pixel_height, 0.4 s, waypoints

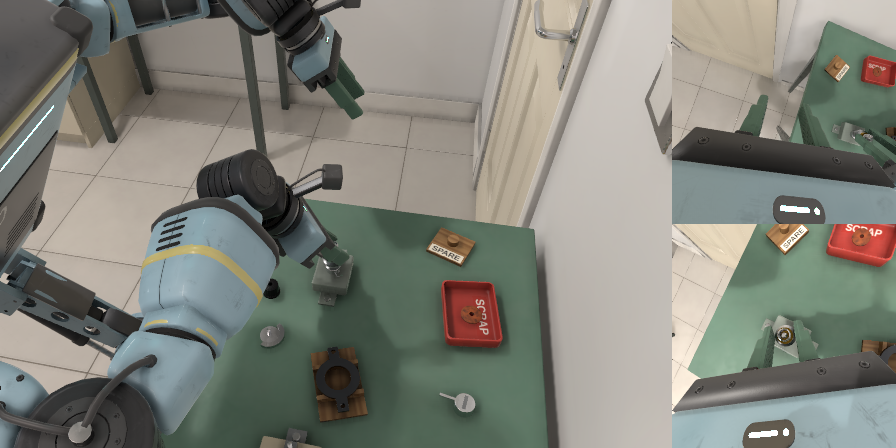R -10 595 509, 51 82 25, 45 0 -89, 28. L 24 494 728, 57 82 -4, -8 1 -100, 44. Base. Camera 662, -1 73 68, 100 1 0

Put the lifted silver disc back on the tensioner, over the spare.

R333252056500500500472
